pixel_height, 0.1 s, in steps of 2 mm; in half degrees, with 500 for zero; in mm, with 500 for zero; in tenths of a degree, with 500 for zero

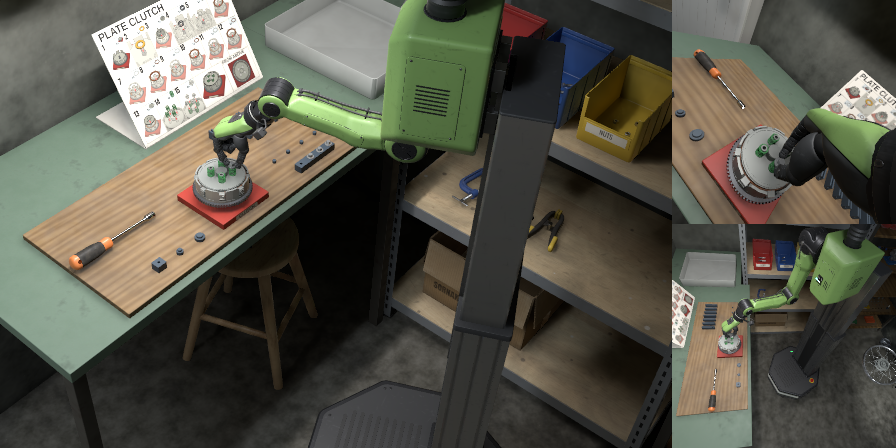R -184 1341 1608, 0 100 0, -93 0 36, 4, tips 14 33 124, 16 60 125, 6 45 77, -10 40 68. Base. Camera 2317, 3 69 73, 100 -4 0

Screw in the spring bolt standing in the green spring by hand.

R231161487500500500506t503495500i499506500m500500499r500500499
